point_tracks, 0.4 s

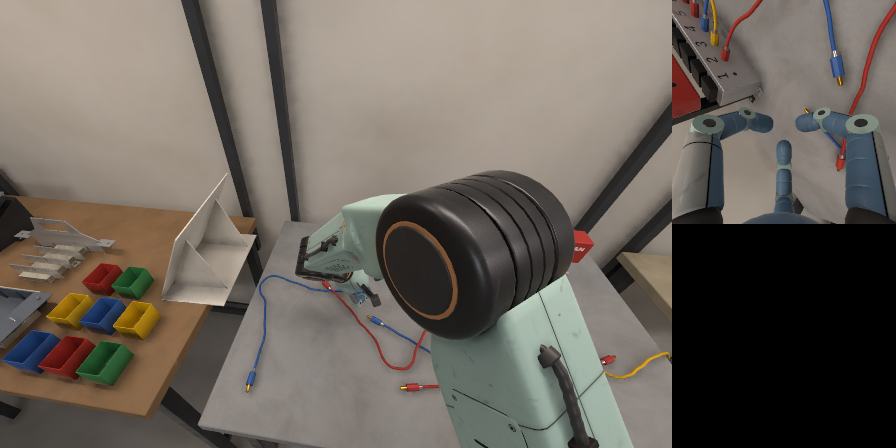R 91 150 721, 51 33 80, -84 39 38, 28, tips 0 -22 133, 20 11 133, -19 11 132. Base. Camera 1565, 0 -75 -66
0: (348.0, 271.4, 0.626)
1: (377.6, 277.2, 0.712)
2: (361.4, 282.9, 0.730)
3: (0.000, -0.022, 0.133)
4: (0.020, 0.011, 0.133)
5: (-0.019, 0.011, 0.132)
base: (0.000, 0.000, 0.000)

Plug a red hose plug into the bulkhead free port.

0: (350.5, 262.3, 0.623)
1: (374.2, 281.0, 0.706)
2: (356.8, 278.8, 0.728)
3: (0.000, -0.022, 0.132)
4: (0.019, 0.012, 0.133)
